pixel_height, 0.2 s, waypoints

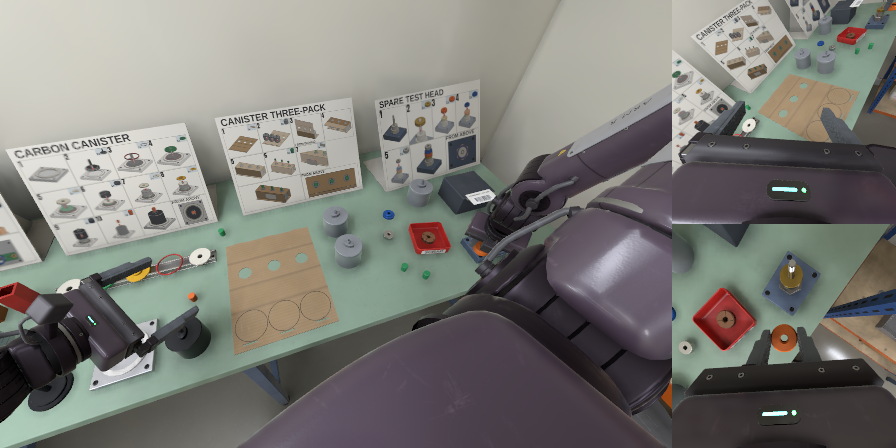R 368 543 391, 20 93 31, 84 0 -55, 37. L -286 415 210, 42 45 79, 74 34 -58, 110. Base. Camera 653, 0 76 65, 100 0 0

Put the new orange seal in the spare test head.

R500222140500498500495 B501500501
